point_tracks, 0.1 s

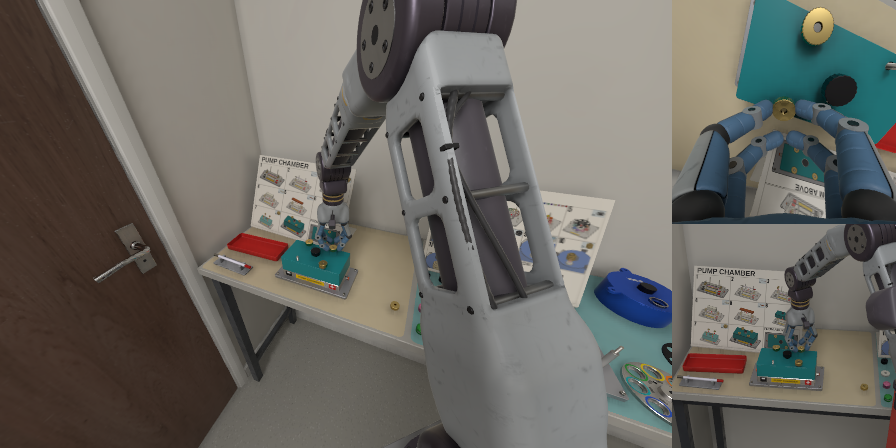R -8 61 719, 0 84 55, -100 0 0, 20, tips 19 -18 147, 18 19 146, -18 10 144, -18 -9 144. Base. Head -18 33. Camera 541, 0 -84 -54
0: (332.2, 209.2, 0.653)
1: (338.8, 242.1, 0.719)
2: (326.1, 242.2, 0.719)
3: (0.019, -0.018, 0.147)
4: (0.018, 0.019, 0.146)
5: (-0.018, 0.010, 0.144)
6: (-0.018, -0.009, 0.144)
base: (0.000, 0.000, 0.000)
head: (-0.319, 0.574)

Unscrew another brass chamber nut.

0: (329.5, 209.5, 0.652)
1: (333.4, 241.4, 0.722)
2: (326.3, 243.5, 0.713)
3: (0.018, -0.011, 0.145)
4: (0.018, 0.010, 0.144)
5: (-0.018, 0.008, 0.143)
6: (-0.018, -0.007, 0.143)
head: (-0.316, 0.574)
